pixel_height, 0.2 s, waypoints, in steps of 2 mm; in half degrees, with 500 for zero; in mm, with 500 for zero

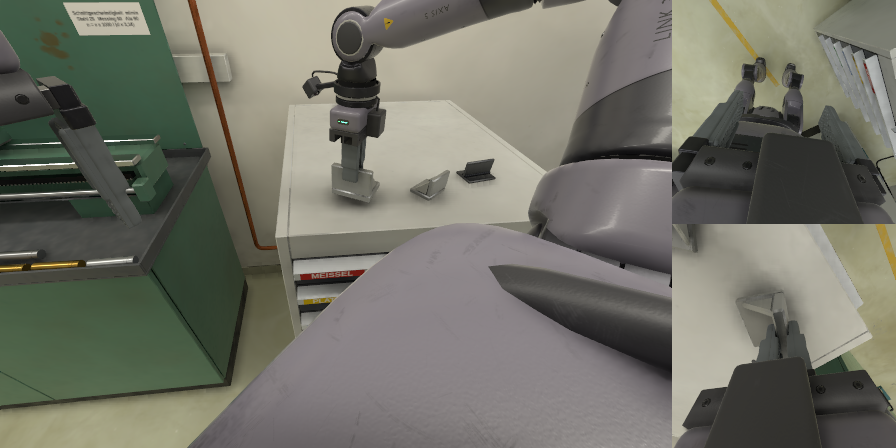R 31 255 446, 0 100 0, -43 0 -90, 13. L -193 122 123, 0 100 0, 64 0 77, 94. Camera 1324, 0 65 76, 100 0 0

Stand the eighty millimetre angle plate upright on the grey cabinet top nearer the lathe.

R352171534501500500489 L027245601500500500500
